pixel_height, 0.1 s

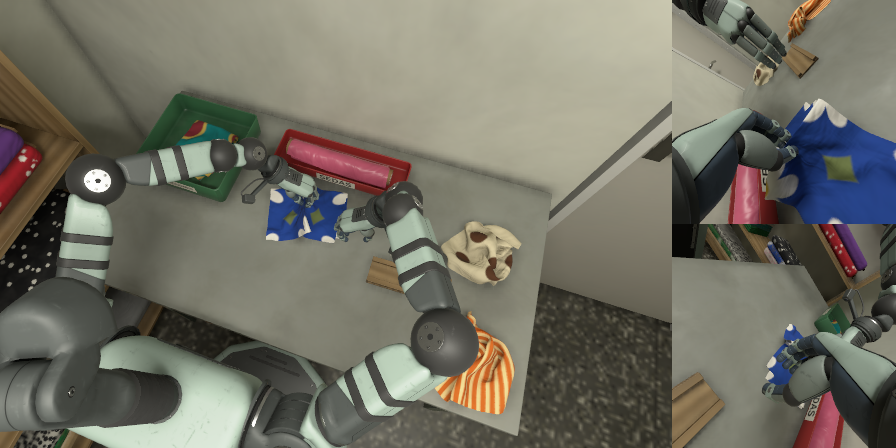R 39 842 346, 8 100 -2, -98 8 17, 33, tips 12 16 104, 18 62 105, 3 63 105, -11 63 102. L -89 887 461, 4 100 0, -98 4 17, 0, tips 14 -35 103, 18 -47 105, 4 -47 105, -11 -43 102. Base. Camera 957, -1 91 41, 100 1 0

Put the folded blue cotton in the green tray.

R355237114500500500501t500500500i500499500m500500500r500500500 L303202068t500497499i500503499m500501500r500496500 B500500500
